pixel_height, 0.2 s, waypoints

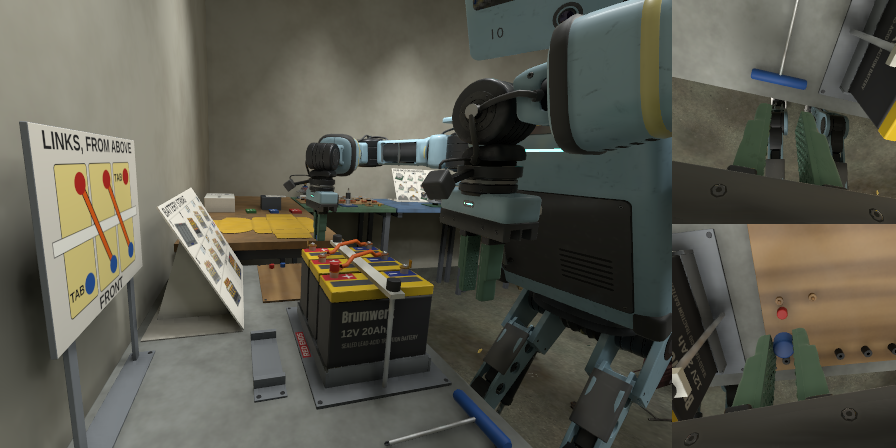R -36 191 826, -1 100 1, -40 -1 92, 16. L 187 144 380, 4 100 3, -29 -1 96, 22. Base. Camera 352, 1 19 98, 100 -5 0

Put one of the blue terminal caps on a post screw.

R329223198500500499484 L475285208500500500500 B500500500
